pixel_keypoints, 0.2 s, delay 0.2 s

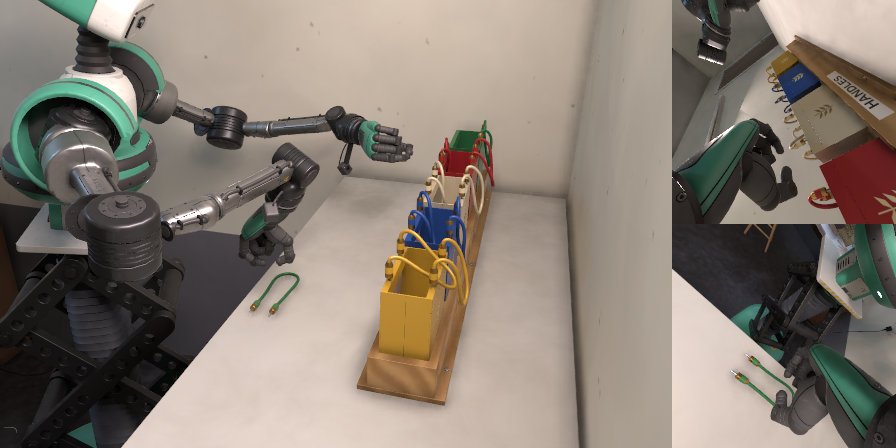R -116 78 1183, 27 82 51, -93 8 36, 10, tips 17 29 107, 18 65 108, 6 43 74, -10 41 66, -21 39 60. L 164 -147 1344, 95 19 -23, 29 -35 89, 10, tips 17 -29 106, 17 -65 108, 7 -43 74, -10 -40 66, -22 -39 59. Base. Camera 641, -1 -91 -42

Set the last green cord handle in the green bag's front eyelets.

R411498511427583505415584499t500500500i501500500m500500500r500500499l500500499 L522382500577391502575399498i500501500m500500500r500499500l500500500 B500500500
